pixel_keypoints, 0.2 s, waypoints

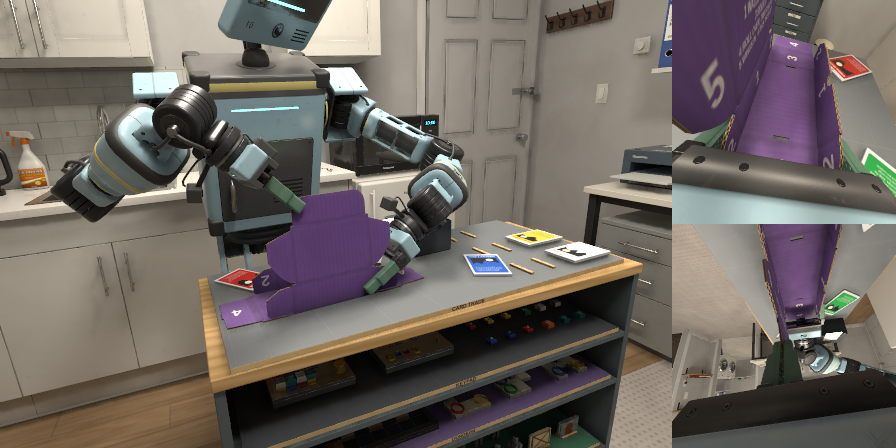R -67 -32 643, 70 58 42, -41 -15 90, 2. L 42 103 773, -73 67 -17, -41 -22 89, 105. Base. Camera 343, -5 -96 -28

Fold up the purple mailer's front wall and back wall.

R404404505463475509459473502 L562517499508563496535595503 B500500500
